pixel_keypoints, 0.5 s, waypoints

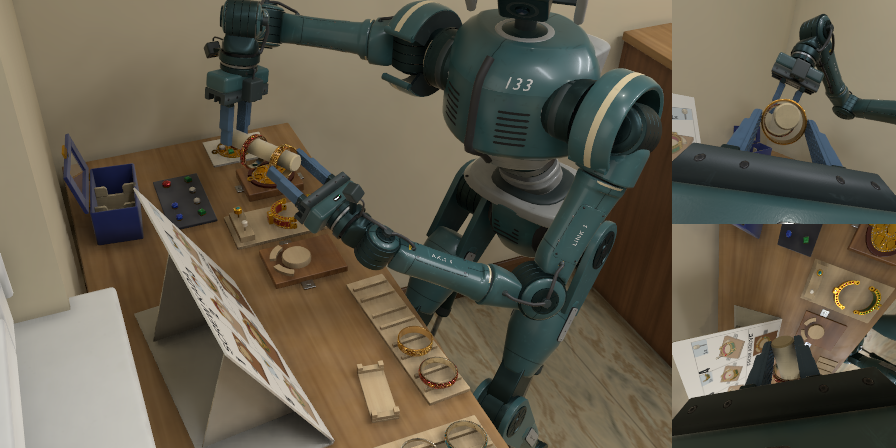R -181 -156 1433, -12 89 45, 59 -30 75, 29. L -83 -100 1383, -72 -66 19, 61 -48 64, 60. Base. Camera 1007, -1 -80 -60

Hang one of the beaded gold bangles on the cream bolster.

R401270500395369507402365492 L477466520441386516415411522 B500500500
